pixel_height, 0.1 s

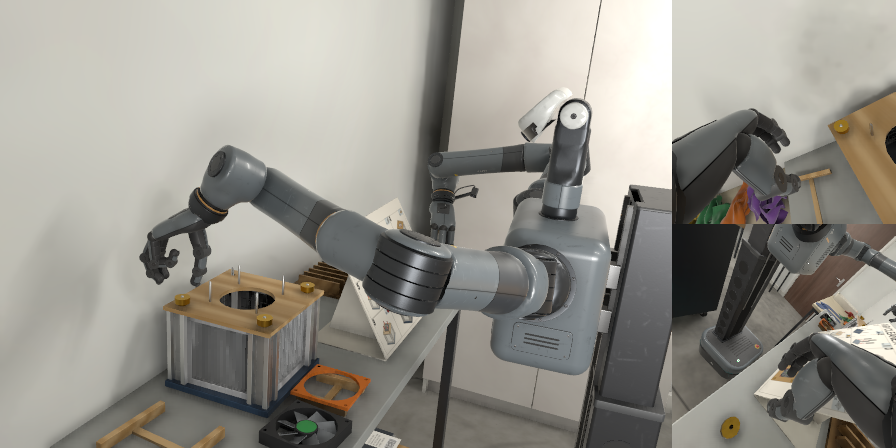R 332 567 1658, -1 100 0, -14 0 -99, 44, tips 17 16 123, 26 77 124, 6 77 124, -13 40 66. L -244 414 1009, 0 100 1, 98 0 -22, 44, tips 17 -17 123, 26 -77 124, 6 -77 125, -13 -40 67. Base. Camera 697, 2 29 96, 100 -6 0

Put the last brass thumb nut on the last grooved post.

R445252114501502500501t499500500i500500500m500500500r500500499 L177274283t500500500i500500500m500501500r500500500 B500500500
